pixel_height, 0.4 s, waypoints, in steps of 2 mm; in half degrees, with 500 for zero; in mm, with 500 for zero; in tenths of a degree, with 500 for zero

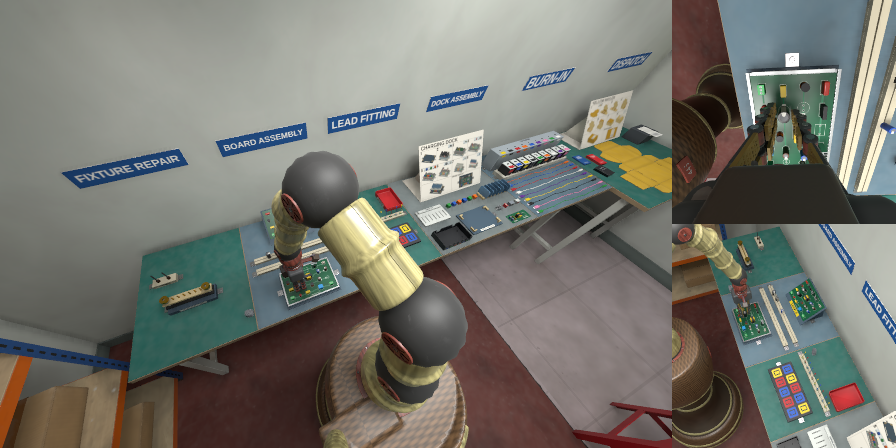R -145 884 375, 1 100 0, -38 0 93, 24. Base. Camera 1745, 0 79 61, 100 0 0

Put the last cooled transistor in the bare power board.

R297279445500500500497 B500500500
